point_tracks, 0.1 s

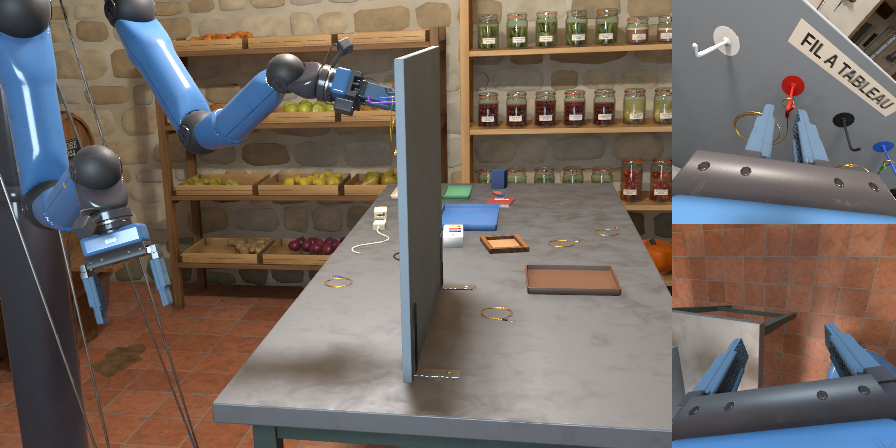R -313 129 1275, 27 96 -4, -96 27 2, 94. L 117 -229 1539, 96 26 -14, -10 -14 -98, 26. Base. Camera 1394, -5 -97 -24
0: (112.5, 231.6, 1.280)
1: (168.1, 296.0, 1.274)
2: (97.7, 316.0, 1.277)
10: (336.3, 85.6, 1.556)
11: (397.2, 97.3, 1.517)
12: (397.9, 104.3, 1.562)
base: (0.000, 0.000, 0.000)

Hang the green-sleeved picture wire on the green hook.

10: (336.3, 85.6, 1.556)
11: (397.2, 97.3, 1.517)
12: (397.9, 104.4, 1.562)
